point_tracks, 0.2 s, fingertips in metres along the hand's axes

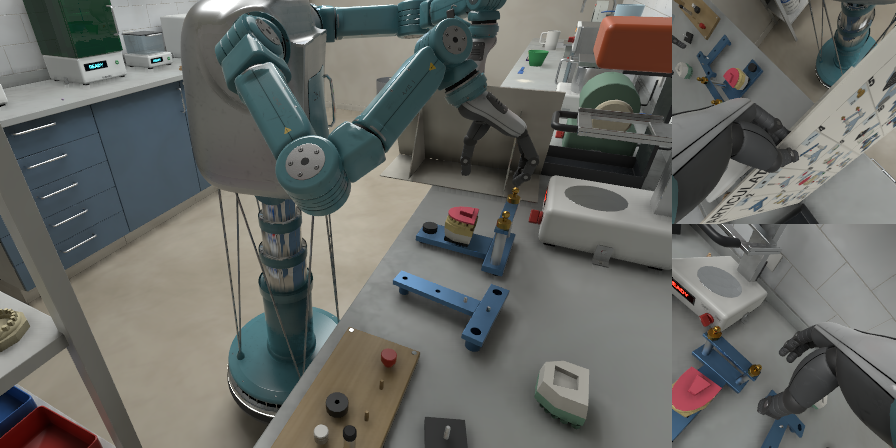R 268 -89 704, 2 85 53, 91 20 -36, 69, tips 15 5 124, 24 88 125, 6 89 125. L 344 -326 1029, 33 46 83, 35 -87 34, 0, tips 17 -39 124, 25 -52 126, 9 -51 125. Base. Camera 1399, -1 -86 -52
0: (505.1, 100.8, 0.640)
1: (464.6, 167.2, 0.720)
2: (518.8, 175.4, 0.688)
3 thumb: (0.015, 0.005, 0.124)
4 index: (0.024, 0.088, 0.125)
5 middle: (0.006, 0.089, 0.125)
10: (469.6, 54.8, 0.930)
11: (473.3, 89.9, 1.032)
12: (471.4, 96.0, 1.025)
13 thumb: (0.017, -0.039, 0.124)
14 index: (0.025, -0.052, 0.126)
15 middle: (0.009, -0.051, 0.125)
base: (0.000, 0.000, 0.000)

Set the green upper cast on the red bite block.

0: (521.2, 110.7, 0.593)
1: (476.3, 180.7, 0.673)
2: (534.9, 190.2, 0.640)
5 middle: (0.006, 0.088, 0.125)
10: (469.6, 54.5, 0.929)
11: (473.4, 89.6, 1.032)
12: (471.5, 95.7, 1.025)
13 thumb: (0.020, -0.065, 0.112)
14 index: (0.022, -0.042, 0.122)
15 middle: (0.005, -0.039, 0.118)
